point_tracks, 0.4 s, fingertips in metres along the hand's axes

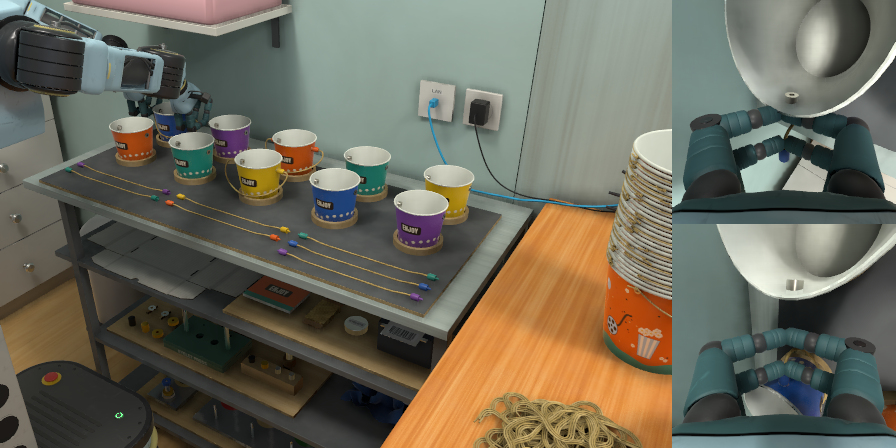R -358 -269 1741, 29 52 80, -38 83 -40, 0, tips 19 -3 110, 19 6 111, -19 6 109, -19 -5 109. L -502 -319 1807, 25 48 84, -39 85 -36, 0, tips 19 3 109, 19 -7 110, -19 -6 110, -19 7 110. Base. Camera 707, 1 -87 -50
0: (179.2, 91.6, 1.645)
1: (202.7, 119.4, 1.745)
2: (199.2, 125.1, 1.737)
3 thumb: (0.019, -0.003, 0.110)
4 index: (0.019, 0.006, 0.111)
5 middle: (-0.019, 0.006, 0.109)
6 ring: (-0.019, -0.005, 0.109)
10: (131.5, 79.1, 1.706)
11: (152.1, 110.6, 1.804)
12: (155.6, 104.9, 1.811)
13 thumb: (0.019, 0.003, 0.109)
14 index: (0.019, -0.007, 0.110)
15 middle: (-0.019, -0.006, 0.110)
16 ring: (-0.019, 0.007, 0.110)
base: (0.000, 0.000, 0.000)

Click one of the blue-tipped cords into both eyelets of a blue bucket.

0: (179.5, 91.7, 1.645)
1: (203.3, 119.0, 1.746)
2: (199.2, 125.8, 1.737)
3 thumb: (0.019, -0.013, 0.108)
4 index: (0.019, 0.012, 0.108)
5 middle: (-0.019, 0.012, 0.108)
6 ring: (-0.019, -0.013, 0.108)
10: (129.2, 76.6, 1.707)
11: (150.7, 108.3, 1.803)
12: (154.0, 102.6, 1.811)
13 thumb: (0.019, 0.000, 0.107)
14 index: (0.019, 0.000, 0.106)
15 middle: (-0.019, -0.002, 0.107)
16 ring: (-0.019, 0.003, 0.107)
